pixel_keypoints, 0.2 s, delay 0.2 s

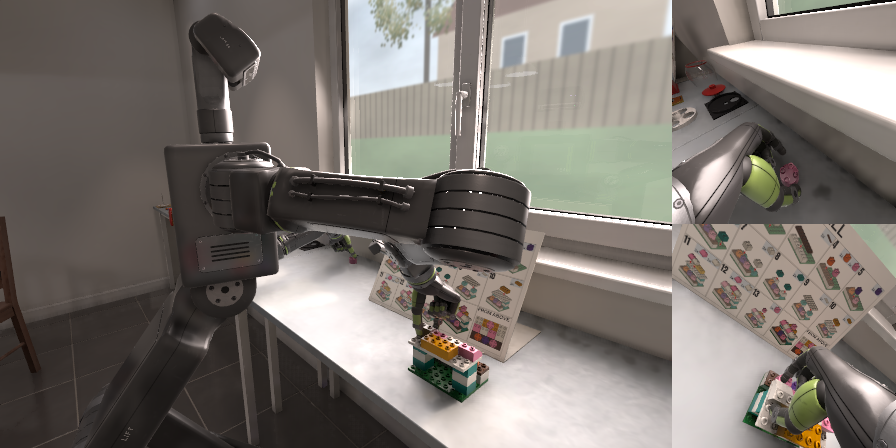R 197 222 740, -4 98 17, 82 -7 57, 22, tips 15 21 124, 15 70 125, 7 45 63, -10 42 56, -22 42 51. L 65 118 1408, 51 80 31, 24 21 -95, 30, tips 15 -16 124, 15 -78 126, 6 -44 74, -10 -40 66, -21 -39 60. Base. Camera 1234, -3 -97 -22

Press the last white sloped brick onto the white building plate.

R596567497583652494598644499t501498500i500502500m499498509r500499507l501497506 L500507500517545496513538504t500500500i500500500m500500499r500500499l500500500 B500500500
